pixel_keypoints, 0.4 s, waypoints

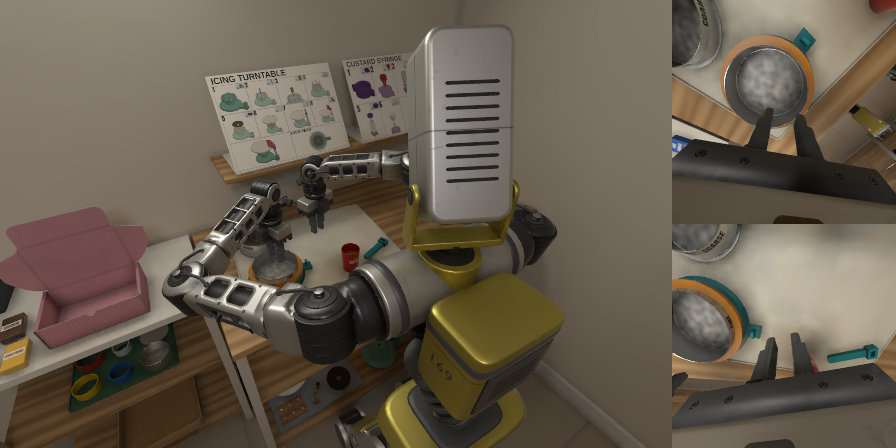R -60 11 1014, 2 81 58, 66 -45 60, 20. L -173 90 908, 2 81 58, 76 36 -54, 30. Base. Camera 725, -2 -81 -58

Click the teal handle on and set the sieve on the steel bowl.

R478456500476508500485499500 L434494499446550500434539499 B478503369
